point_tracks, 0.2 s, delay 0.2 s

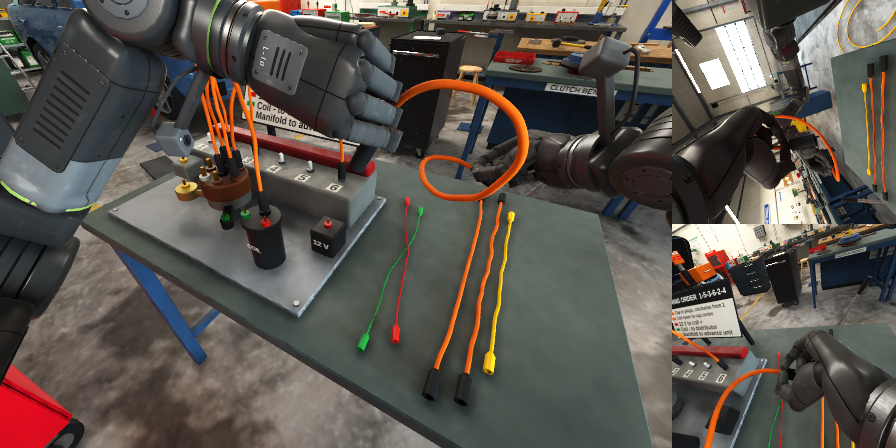R 215 -85 443, -66 20 73, 55 -53 65, 0, tips 18 38 108, 19 53 109, 7 45 62, -10 43 56, -22 42 51. L 53 -95 281, 78 5 62, -50 -55 67, 0, tips 18 -36 106, 20 -54 108, 7 -46 62, -10 -43 56, -22 -42 50. Base. Head 0 30. Camera 448, 0 -77 -64
0: (566.7, 136.6, 0.356)
1: (469.6, 171.5, 0.437)
2: (472.6, 166.3, 0.450)
3: (0.018, 0.038, 0.108)
4: (0.019, 0.053, 0.109)
5: (0.007, 0.045, 0.062)
6: (-0.010, 0.043, 0.056)
7: (-0.022, 0.042, 0.051)
10: (279.8, 84.8, 0.206)
11: (382.1, 124.4, 0.287)
12: (394.7, 130.9, 0.274)
13: (0.018, -0.036, 0.106)
14: (0.020, -0.054, 0.108)
15: (0.007, -0.046, 0.062)
16: (-0.010, -0.043, 0.056)
17: (-0.022, -0.042, 0.050)
base: (0.000, 0.000, 0.000)
head: (-0.002, 0.523)

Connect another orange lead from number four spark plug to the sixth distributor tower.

0: (566.8, 136.7, 0.356)
1: (469.7, 171.5, 0.437)
2: (472.7, 166.3, 0.450)
3: (0.020, 0.053, 0.098)
4: (0.023, 0.038, 0.098)
6: (-0.010, 0.043, 0.055)
7: (-0.021, 0.042, 0.051)
10: (280.2, 84.8, 0.206)
11: (382.3, 124.3, 0.287)
12: (395.2, 130.9, 0.274)
13: (0.019, -0.050, 0.098)
14: (0.021, -0.040, 0.099)
15: (0.007, -0.045, 0.062)
16: (-0.011, -0.043, 0.055)
17: (-0.022, -0.042, 0.051)
base: (0.001, 0.008, -0.004)
head: (-0.004, 0.525)
